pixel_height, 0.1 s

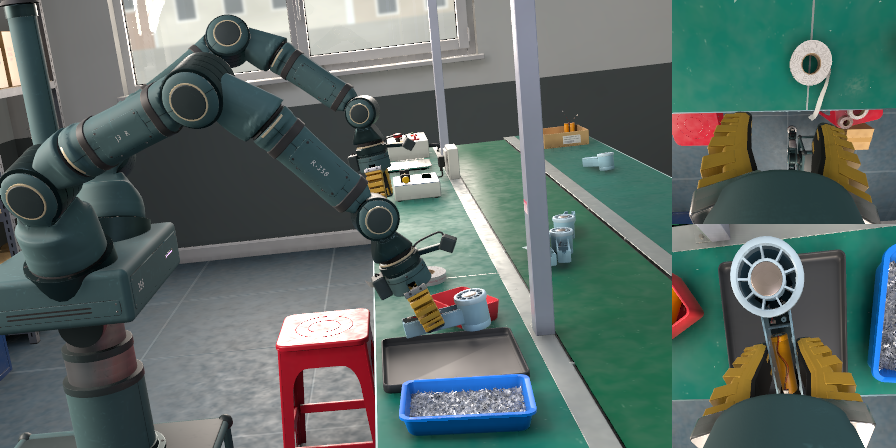R 101 476 1279, 38 93 1, 4 0 -100, 25. L 62 376 1817, 12 99 -4, -20 -2 -98, 61. Camera 562, -3 23 97, 99 12 0

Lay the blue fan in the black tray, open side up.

R431331060500500500490 L382195186500500500499
